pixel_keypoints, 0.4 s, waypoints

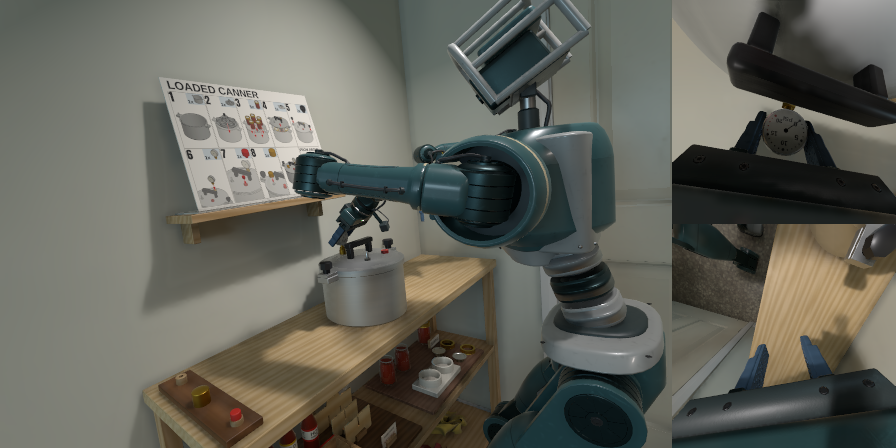R 320 -24 1160, 13 98 12, -97 10 23, 46. L 7 49 1052, -51 71 48, -54 17 -82, 49. Base. Camera 397, -12 -98 -13

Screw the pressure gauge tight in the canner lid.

R590435500 L520482490495526509508520495 B500500500
